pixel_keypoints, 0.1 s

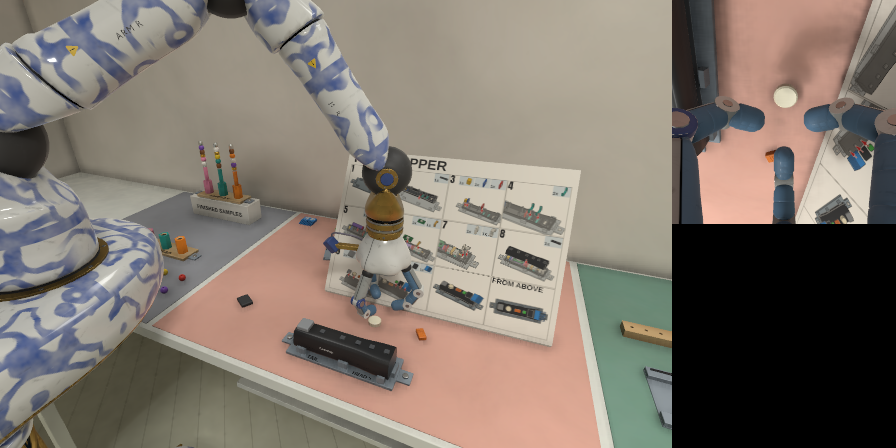R 81 147 662, 2 90 44, 72 -32 62, 35, tips 0 -26 133, 22 13 133, -22 13 133. Base. Camera 467, -2 -90 -44

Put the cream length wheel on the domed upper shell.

R546539505535636505554615505t500499499m499500500 B500500500
